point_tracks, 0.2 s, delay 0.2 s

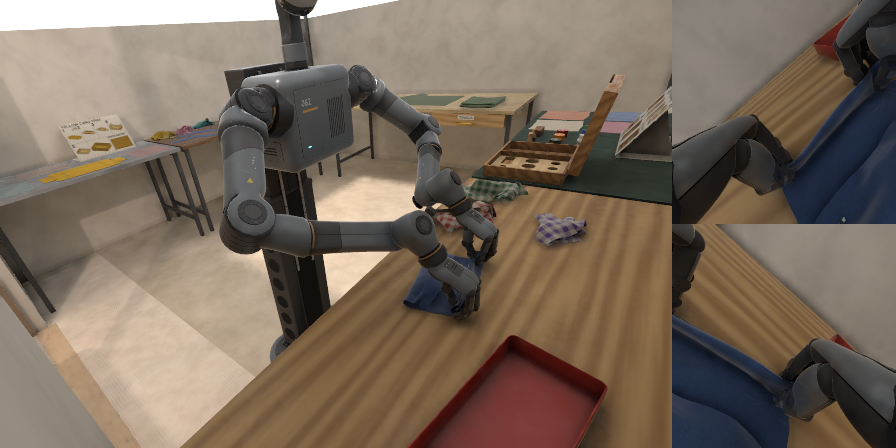R 287 191 774, 12 87 48, 82 18 -54, 0, tips 17 38 122, 24 52 124, 6 51 123, -13 48 121. L 385 95 907, 14 89 43, -72 -21 66, 0, tips 16 -36 124, 24 -50 125, 6 -49 124, -13 -47 121. Base. Camera 1379, -11 -88 -47
0: (462.2, 263.4, 0.717)
1: (454.6, 304.2, 0.780)
2: (463.4, 306.9, 0.769)
3: (0.017, 0.038, 0.122)
4: (0.024, 0.052, 0.124)
5: (0.006, 0.051, 0.123)
6: (-0.013, 0.048, 0.121)
10: (479.1, 218.4, 0.855)
11: (473.5, 257.1, 0.914)
12: (480.9, 259.1, 0.900)
13: (0.016, -0.036, 0.124)
14: (0.024, -0.050, 0.125)
15: (0.006, -0.049, 0.124)
16: (-0.013, -0.047, 0.121)
base: (0.000, 0.000, 0.000)

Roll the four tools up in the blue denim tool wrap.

0: (459.5, 262.8, 0.719)
1: (453.1, 304.2, 0.780)
2: (461.9, 306.8, 0.769)
3: (0.020, 0.061, 0.113)
4: (0.023, 0.037, 0.118)
5: (0.006, 0.045, 0.121)
10: (478.7, 218.1, 0.856)
11: (473.6, 257.0, 0.913)
12: (481.0, 259.0, 0.900)
13: (0.020, -0.064, 0.111)
14: (0.023, -0.033, 0.117)
15: (0.006, -0.042, 0.121)
16: (-0.013, -0.048, 0.121)
